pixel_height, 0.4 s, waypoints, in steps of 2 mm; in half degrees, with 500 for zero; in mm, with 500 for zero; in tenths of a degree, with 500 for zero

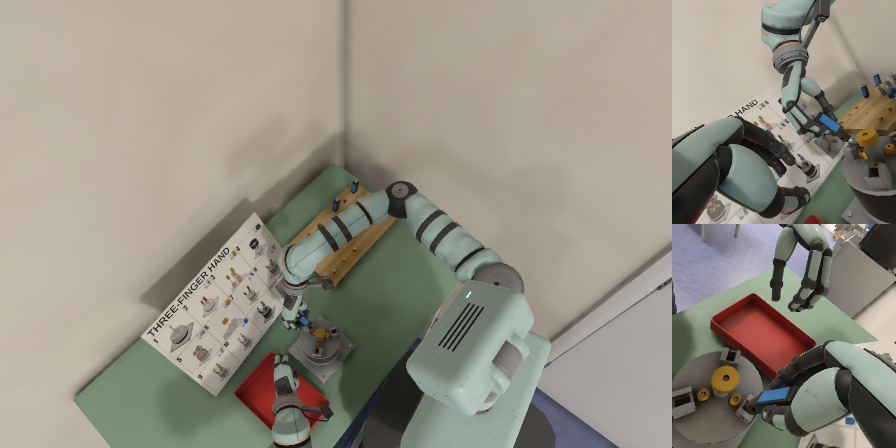R -104 1125 412, 29 96 2, -61 20 -77, 13, tips 12 27 104, 20 53 105, 5 53 105. L -126 1108 285, 5 86 51, 44 44 -78, 24, tips 13 -21 104, 18 -58 105, 4 -58 105. Base. Camera 2086, -1 85 53, 100 1 0

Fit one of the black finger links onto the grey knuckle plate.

R303320477498498502487t501512496i499493498m500493497 L290366489500500500499t500500500i500500501m500500500 B500500500
